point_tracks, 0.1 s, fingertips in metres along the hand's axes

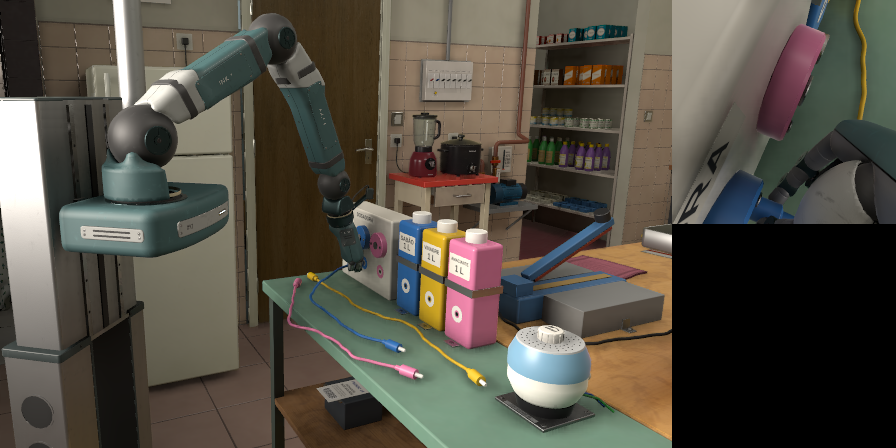R 45 101 1474, 5 50 86, 22 84 -50, 5, tips 17 33 124, 18 60 125, 7 45 62. Base. Camera 488, 1 -98 -22
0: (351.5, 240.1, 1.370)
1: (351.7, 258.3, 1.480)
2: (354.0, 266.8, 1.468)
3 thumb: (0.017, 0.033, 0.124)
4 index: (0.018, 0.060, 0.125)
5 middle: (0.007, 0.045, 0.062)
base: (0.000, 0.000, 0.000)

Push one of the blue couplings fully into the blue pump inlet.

0: (353.3, 239.2, 1.376)
1: (353.6, 258.1, 1.484)
2: (355.5, 265.0, 1.474)
3 thumb: (0.020, 0.058, 0.114)
4 index: (0.020, 0.036, 0.114)
5 middle: (0.007, 0.045, 0.063)
